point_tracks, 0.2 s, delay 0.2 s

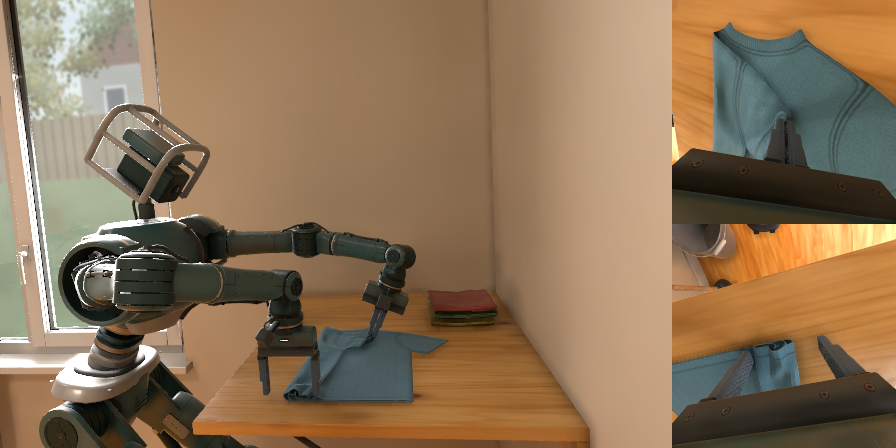R -90 327 1001, 6 99 11, -99 5 16, 90. L 96 277 1295, -32 93 16, 94 34 -10, 2. Base. Camera 451, -6 -99 -11
0: (285.6, 328.5, 0.988)
1: (317.1, 387.0, 0.992)
2: (263.4, 386.6, 1.010)
10: (387.7, 287.7, 1.276)
11: (376.1, 331.7, 1.294)
12: (368.1, 328.7, 1.296)
base: (0.000, 0.000, 0.000)

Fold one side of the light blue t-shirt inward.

0: (288.0, 328.3, 0.988)
1: (319.6, 386.7, 0.992)
2: (265.8, 386.4, 1.009)
10: (391.5, 288.9, 1.276)
11: (377.6, 332.1, 1.295)
12: (370.4, 329.1, 1.296)
